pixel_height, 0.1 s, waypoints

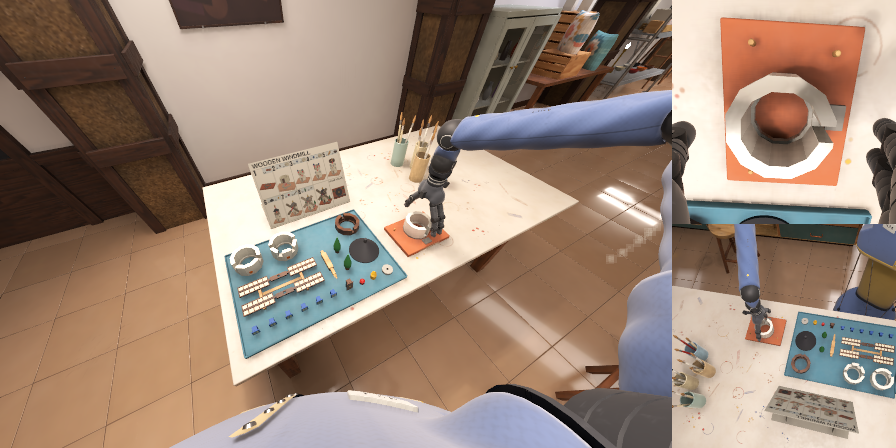R 357 674 662, 0 100 0, 45 0 -89, 152, tips 0 -92 176, 15 91 178, -15 91 178. Base. Head -3 47. Camera 783, 0 74 68, 100 0 0

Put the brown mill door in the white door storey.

R420214127499500499484t500513500i500488500m500488500 B500501500 E501500
